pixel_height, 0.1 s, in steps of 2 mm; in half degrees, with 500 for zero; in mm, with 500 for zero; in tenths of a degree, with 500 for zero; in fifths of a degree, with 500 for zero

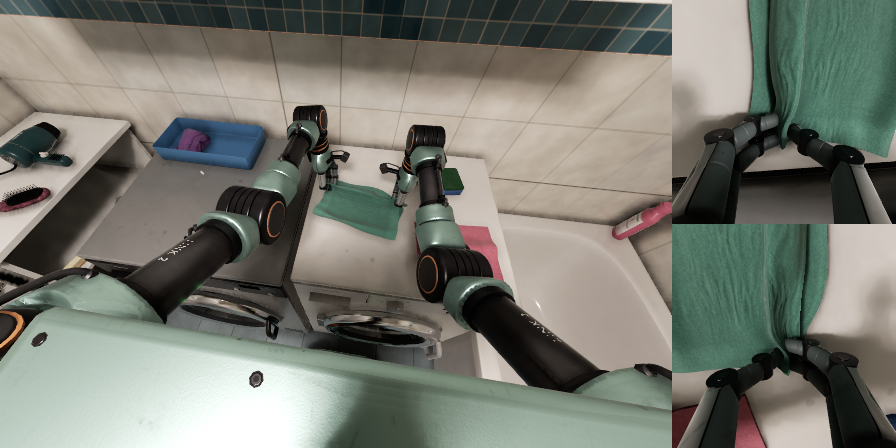R 193 611 479, -6 100 4, 26 -2 96, 0, tips 0 -8 143, 12 8 145, -12 9 145. L -19 612 542, 19 98 -5, -27 0 -96, 6, tips 0 11 143, 12 -14 146, -12 -10 145. Base. Head 9 57. Camera 1482, 0 84 54, 100 0 0

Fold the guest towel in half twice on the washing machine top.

R396200434500500500500t500519489i500483492m500483492 L329184435499500497510t500507502i500498501m500495501 B500500500 E499500
